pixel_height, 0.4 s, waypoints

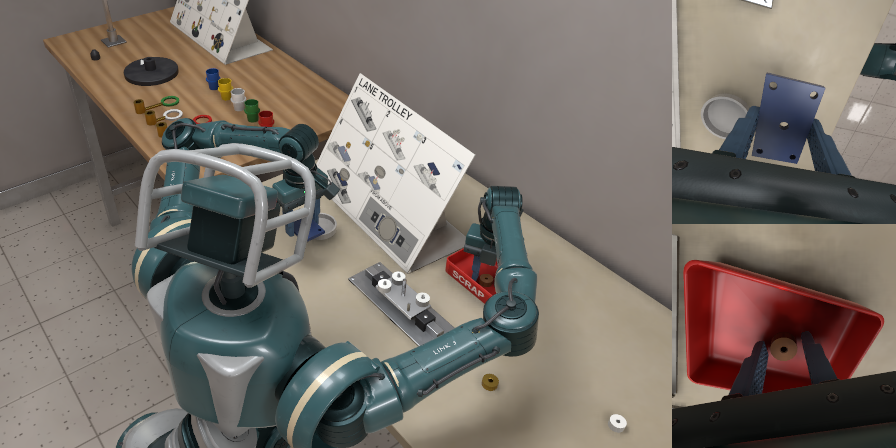R 329 1010 1015, 0 100 0, 90 0 -43, 39. L -71 923 1090, 0 100 0, -81 0 -59, 54. Base. Camera 1029, 0 65 76, 100 0 0

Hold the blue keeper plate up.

R496261082500503500503 L301223106500500500488 B500500500
